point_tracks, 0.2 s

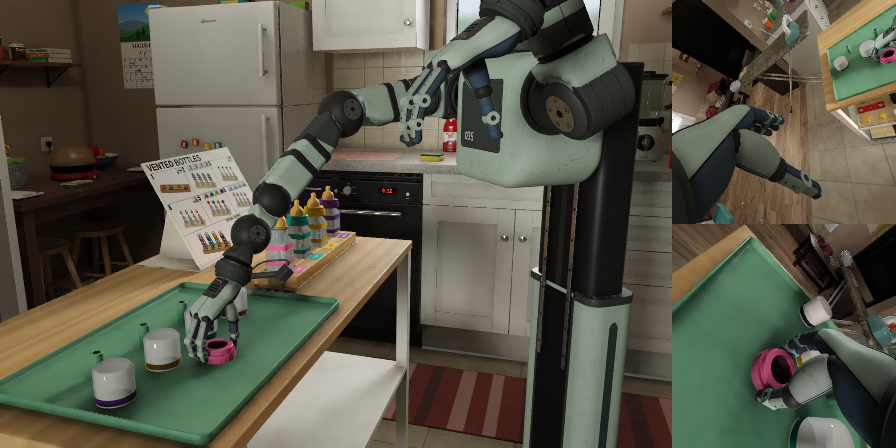R -198 209 987, 1 97 24, -65 19 -74, 51, tips 13 8 105, 20 71 106, 5 71 105, -9 34 54. L 122 -95 616, 1 97 23, 96 -7 25, 81, tips 13 10 103, 18 -89 104, 3 -90 105, -11 -90 102. Base. Camera 442, -1 -97 -23
0: (211.9, 279.9, 0.959)
1: (232.9, 340.9, 1.013)
2: (199.0, 355.6, 0.961)
3: (0.013, 0.008, 0.105)
4: (0.020, 0.071, 0.106)
5: (0.005, 0.071, 0.105)
6: (-0.009, 0.034, 0.054)
10: (455.4, 10.4, 0.589)
11: (494.9, 130.2, 0.629)
12: (406.7, 133.6, 0.603)
13: (0.013, 0.010, 0.103)
14: (0.018, -0.089, 0.104)
15: (0.003, -0.090, 0.105)
16: (-0.011, -0.090, 0.102)
base: (0.000, 0.000, 0.000)

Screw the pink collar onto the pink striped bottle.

0: (211.0, 268.7, 0.957)
1: (228.4, 331.8, 1.006)
2: (202.2, 343.0, 0.965)
3: (0.013, 0.029, 0.102)
4: (0.019, 0.060, 0.105)
5: (0.005, 0.061, 0.103)
6: (-0.009, 0.034, 0.052)
10: (455.3, 10.4, 0.589)
11: (494.9, 130.3, 0.629)
12: (406.7, 133.6, 0.603)
